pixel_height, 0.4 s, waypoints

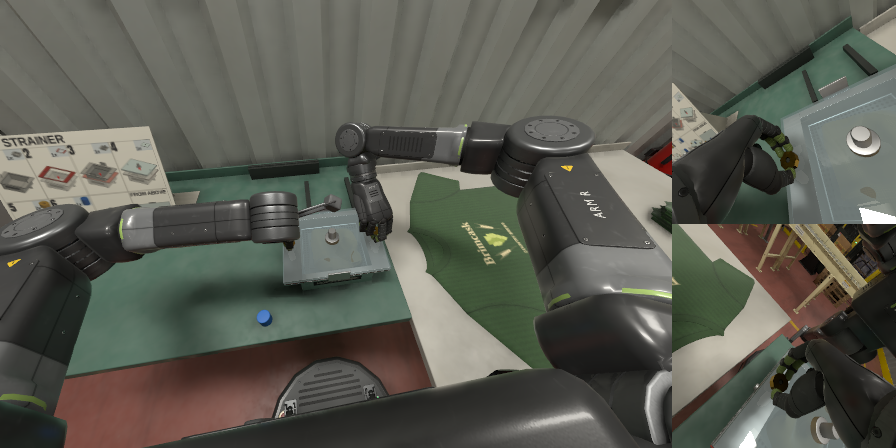R 97 449 349, -1 100 0, 41 0 -91, 21, tips 17 29 123, 23 65 124, 6 63 124, -10 40 64, -21 39 58. L -116 447 318, 1 100 0, 40 -1 -92, 21, tips 13 -26 124, 24 -62 125, 6 -62 125, -10 -40 65, -21 -39 58. Base. Head -9 49. Camera 555, 0 77 63, 100 0 0

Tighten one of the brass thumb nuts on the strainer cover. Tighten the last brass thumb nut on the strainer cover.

R373229107500504500484t502533486i498481494m500485494r500500496l501501497 L287238108500504501484t508461483i497517493m499517492r500500496l501500496 B500500500
